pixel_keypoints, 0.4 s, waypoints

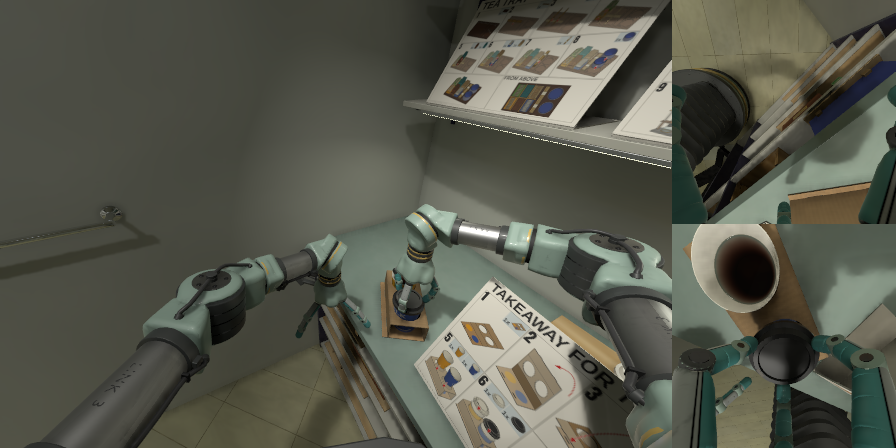R 202 202 684, 0 84 54, 44 49 -75, 69, tips 0 -41 146, 38 22 146, -37 21 146. L -16 268 728, 0 83 55, -16 -54 82, 142, tips 0 109 127, 93 -54 131, -95 -55 129. Base. Camera 655, 0 -84 -55

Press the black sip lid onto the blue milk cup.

R578564509562597500580627517t500507499i489494498m511494498 L493592499t500500501i503498497m500500500 B500500500
